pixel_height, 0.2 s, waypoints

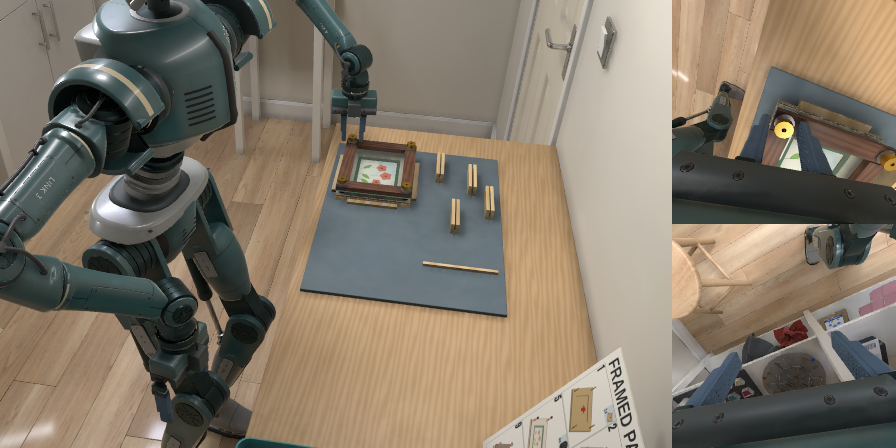R -225 987 791, 0 100 -1, 35 1 94, 110. L 77 937 1576, 0 100 0, 100 0 -1, 33. Base. Camera 1003, 2 61 79, 100 -4 0

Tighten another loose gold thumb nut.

R184388016 L352135067500532500480 B500500500
